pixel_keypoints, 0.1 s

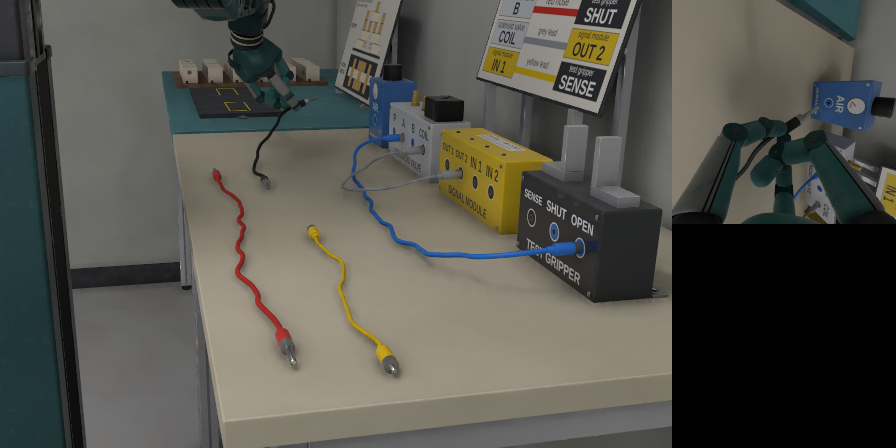R -86 -237 1575, 54 61 58, 84 -35 -41, 12, tips 0 -6 147, -19 -11 99, -13 7 151. Base. Camera 1145, 1 -96 -29

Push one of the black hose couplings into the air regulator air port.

R425247517458319508467313509t500510494i500500500m509496496 B500500500
